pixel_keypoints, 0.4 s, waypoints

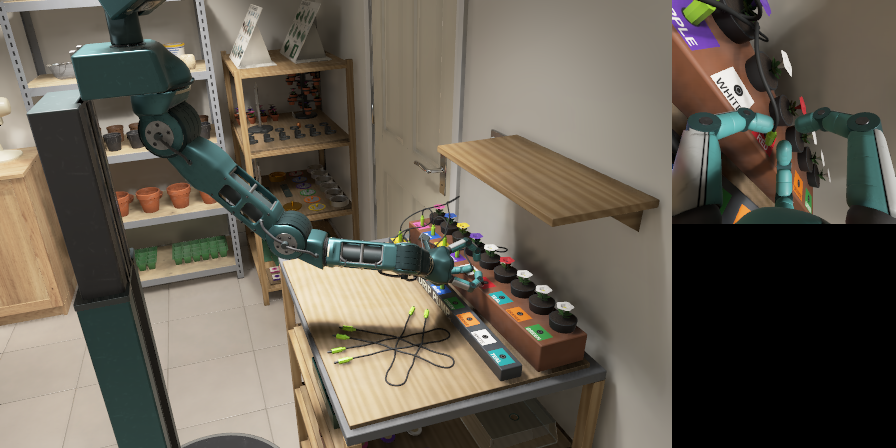R 351 106 1341, 95 5 32, 32 -24 -92, 28, tips 0 -22 137, 19 11 136, -19 11 136. Base. Camera 808, -5 -90 -43

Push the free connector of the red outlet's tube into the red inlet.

R602567491635573502649562501t500500500i500500500m500500500 B500500500
